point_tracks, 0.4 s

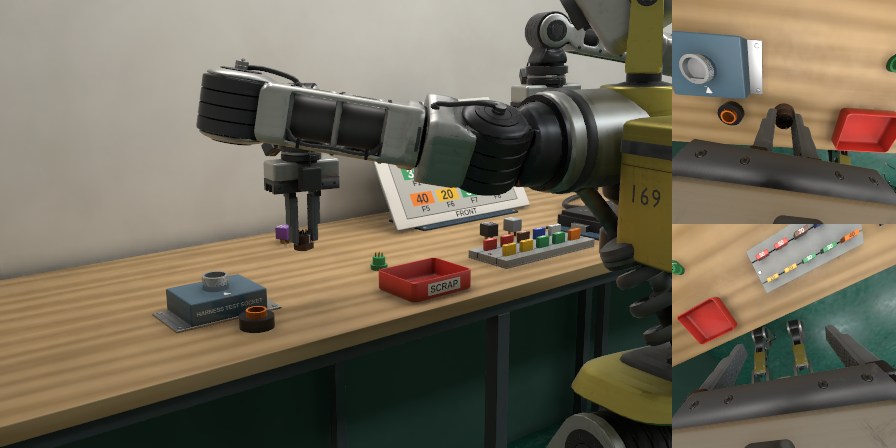R 359 -119 1318, 3 97 23, 93 -11 36, 110. L -52 16 1226, 2 97 23, 91 -11 40, 22. Base. Camera 407, -3 -97 -23
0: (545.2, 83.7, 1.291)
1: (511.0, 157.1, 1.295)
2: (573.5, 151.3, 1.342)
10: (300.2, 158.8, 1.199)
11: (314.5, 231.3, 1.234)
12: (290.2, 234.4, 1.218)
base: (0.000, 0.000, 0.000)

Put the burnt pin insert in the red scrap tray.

0: (545.2, 83.6, 1.291)
1: (511.0, 157.0, 1.295)
2: (573.4, 151.2, 1.342)
10: (363.4, 160.4, 1.226)
11: (369.1, 231.7, 1.260)
12: (359.8, 233.8, 1.248)
